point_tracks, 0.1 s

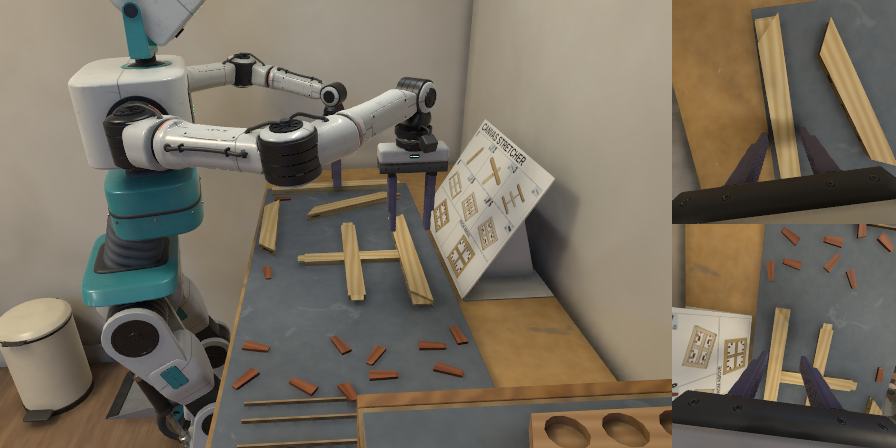R 150 -1 1022, 3 89 45, -100 4 -2, 58. L 2 -138 1544, 3 89 45, 7 45 -89, 58. Base. Camera 613, -3 -89 -45
0: (410.8, 166.8, 0.968)
1: (427.6, 221.6, 1.023)
2: (389.3, 223.1, 1.021)
10: (334.3, 140.4, 1.490)
11: (336.5, 182.8, 1.509)
12: (334.6, 173.6, 1.579)
base: (0.000, 0.000, 0.000)

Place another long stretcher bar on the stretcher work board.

0: (410.9, 166.8, 0.968)
1: (427.6, 221.6, 1.023)
2: (389.4, 223.1, 1.021)
10: (334.6, 142.7, 1.493)
11: (336.8, 185.0, 1.512)
12: (334.9, 175.7, 1.582)
